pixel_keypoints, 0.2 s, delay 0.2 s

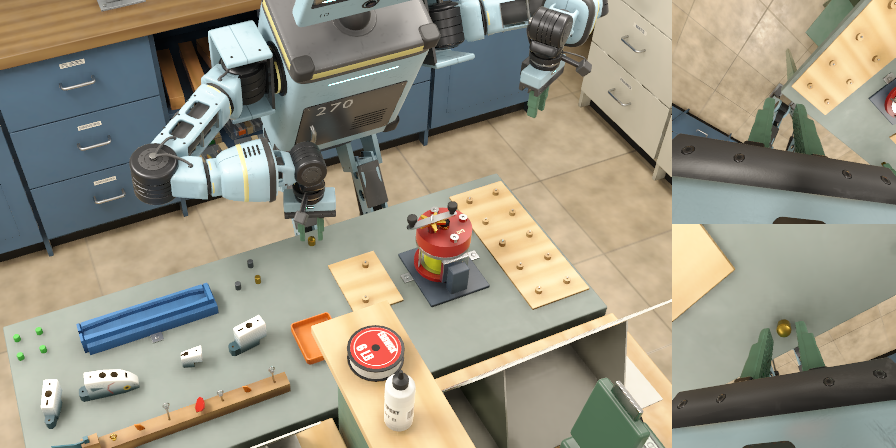R -55 23 1950, 2 71 71, -100 4 -2, 28. L 444 -257 1937, 2 70 71, -63 56 -53, 23. Base. Camera 1424, -2 -70 -71

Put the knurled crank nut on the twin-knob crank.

R472463506 B500500500
